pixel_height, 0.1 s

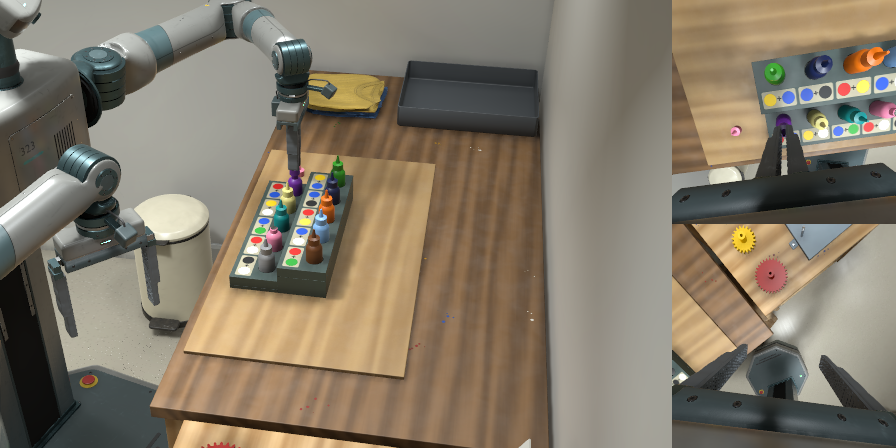R -351 962 1126, 0 100 0, -83 0 -56, 128. L -89 1089 1792, 0 100 0, -16 0 -99, 8. Base. Camera 1211, 0 57 82, 100 0 0

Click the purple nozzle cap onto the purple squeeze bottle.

R112310248 L293167108500500500499 B500500500
